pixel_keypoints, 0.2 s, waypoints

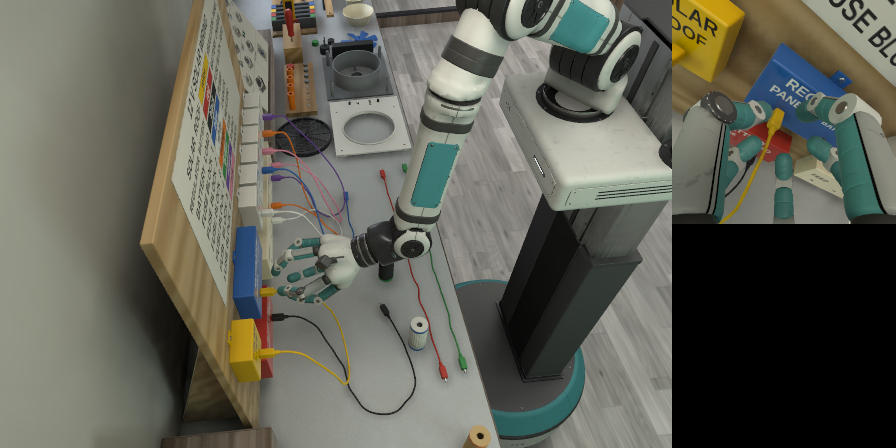R -93 105 942, -89 35 30, 7 -55 83, 46, tips 0 -31 147, 29 -9 146, 18 25 146, -18 25 146, -29 -9 147. Base. Camera 1059, -5 -65 -76

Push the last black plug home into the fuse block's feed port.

R521548480460590488468554493t500499500i500500500m501501500r500500500l500500500 B500500500
